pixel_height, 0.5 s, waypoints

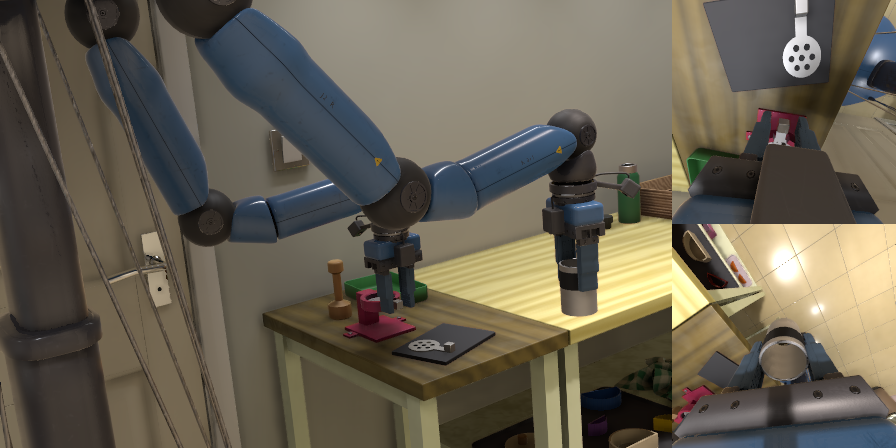R 333 404 1310, 0 100 0, 23 0 -97, 54. L 62 485 1528, 0 100 0, -84 0 -54, 36. Base. Camera 553, -2 21 98, 99 10 0

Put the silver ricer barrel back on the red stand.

R538272150500485500490 L381278115497489497500
